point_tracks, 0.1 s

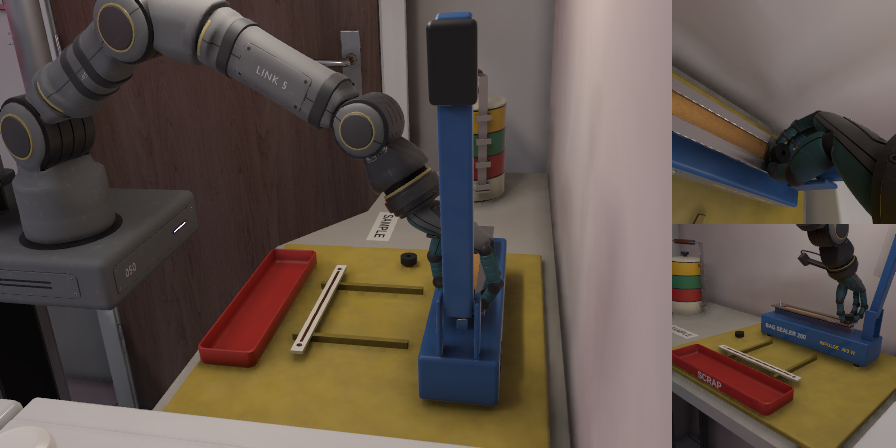R 141 79 775, 5 91 40, 86 17 -48, 23, tips 11 22 103, 19 58 104, 3 58 104. Base. Camera 491, -7 -92 -39
0: (464.2, 193.9, 0.727)
1: (443.0, 289.4, 0.785)
2: (479.6, 297.8, 0.764)
3: (0.011, 0.022, 0.103)
4: (0.019, 0.058, 0.104)
5: (0.003, 0.058, 0.104)
base: (0.000, 0.000, 0.000)

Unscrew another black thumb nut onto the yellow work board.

0: (462.2, 191.2, 0.724)
1: (448.6, 281.8, 0.795)
2: (476.1, 302.3, 0.748)
3: (0.013, 0.019, 0.104)
4: (0.019, 0.064, 0.105)
5: (0.003, 0.061, 0.105)
